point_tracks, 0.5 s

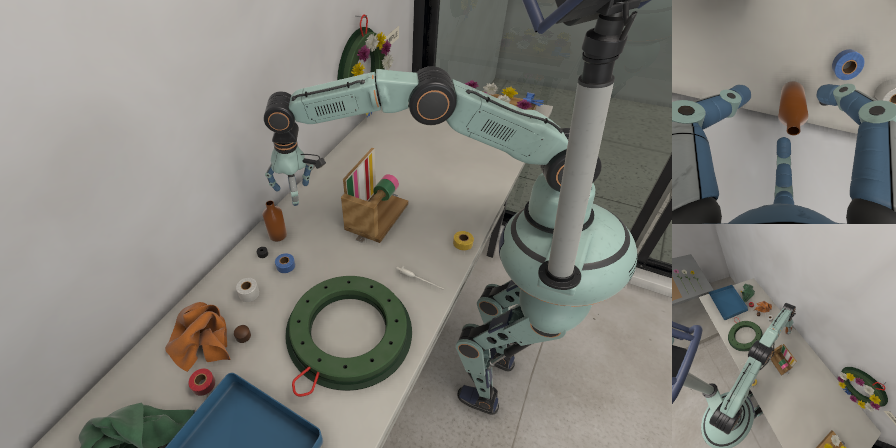R -121 -95 1220, 4 67 74, -73 52 -44, 75, tips 0 -45 146, 39 22 146, -39 22 147. Base. Camera 1805, -9 -71 -69
0: (286.4, 155.0, 1.131)
1: (304.5, 180.7, 1.241)
2: (278.1, 197.3, 1.200)
3: (0.000, -0.045, 0.146)
4: (0.039, 0.022, 0.146)
5: (-0.039, 0.022, 0.147)
base: (0.000, 0.000, 0.000)

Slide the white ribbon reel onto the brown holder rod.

0: (286.4, 155.1, 1.131)
1: (304.5, 180.7, 1.241)
2: (278.0, 197.4, 1.199)
3: (0.000, -0.046, 0.146)
4: (0.040, 0.022, 0.147)
5: (-0.039, 0.023, 0.147)
base: (0.000, 0.034, 0.000)
